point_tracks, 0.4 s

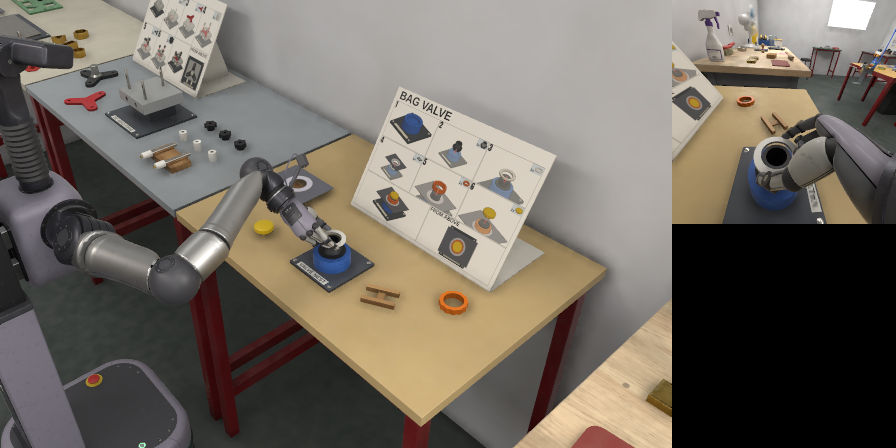R -11 28 1381, 67 47 57, 26 57 -78, 36, tips 13 7 105, 13 73 105, 5 38 54, -8 35 48. Base. Camera 1766, -1 -81 -59
0: (289.0, 208.2, 1.313)
1: (326.4, 228.6, 1.403)
2: (333.3, 244.2, 1.359)
3: (0.013, 0.007, 0.105)
4: (0.013, 0.073, 0.105)
5: (0.005, 0.038, 0.054)
6: (-0.008, 0.035, 0.048)
base: (0.000, 0.000, 0.000)

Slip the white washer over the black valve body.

0: (289.1, 214.1, 1.321)
1: (327.3, 236.1, 1.405)
2: (332.2, 247.5, 1.373)
3: (0.013, 0.014, 0.104)
4: (0.013, 0.066, 0.105)
